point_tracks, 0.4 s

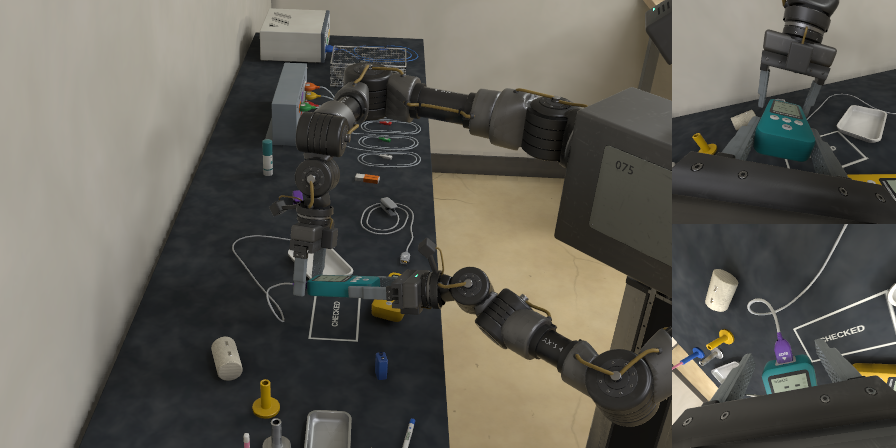R -53 113 1612, -9 97 21, 33 -17 93, 84. L 48 118 1578, -94 -1 33, 33 -17 93, 65. Camera 1075, 2 -85 -53
0: (312.7, 221.1, 1.587)
1: (297.3, 288.9, 1.564)
2: (316.9, 276.2, 1.660)
10: (423.3, 288.2, 1.538)
11: (367.1, 280.7, 1.617)
12: (353.5, 291.6, 1.539)

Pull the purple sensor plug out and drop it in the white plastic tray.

0: (306.4, 220.6, 1.592)
1: (293.8, 288.6, 1.567)
2: (313.5, 276.3, 1.663)
10: (423.7, 288.2, 1.538)
11: (366.6, 281.1, 1.612)
12: (354.6, 290.7, 1.542)
